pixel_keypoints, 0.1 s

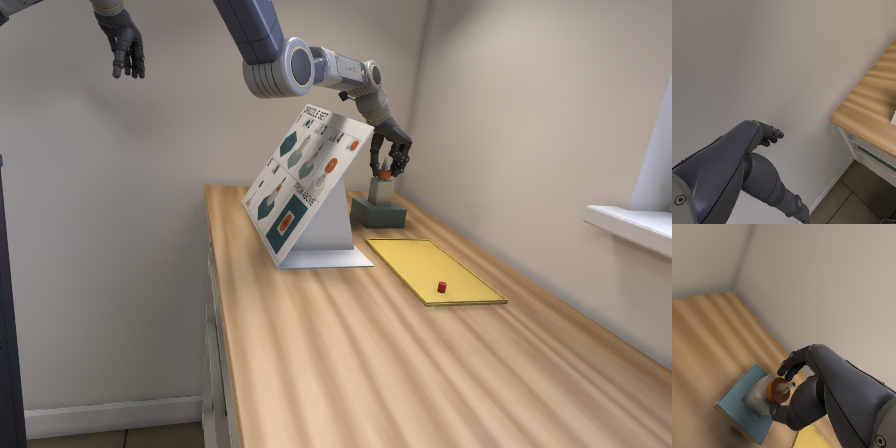R 121 -130 1157, -11 95 30, 84 -7 54, 39, tips 14 20 124, 24 74 125, 7 73 125, -10 43 56, -22 42 51. L -467 -340 1061, -11 95 30, -1 30 -95, 96, tips 15 12 123, 21 -106 124, 4 -106 125, -13 -107 122, -28 -104 102. Base. Camera 1184, 12 -95 -30

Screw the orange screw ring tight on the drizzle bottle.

R555347500540423492554418510t500500500i500501500m500500500r500499502l500499501 L292188501282273501304274501 B500500500
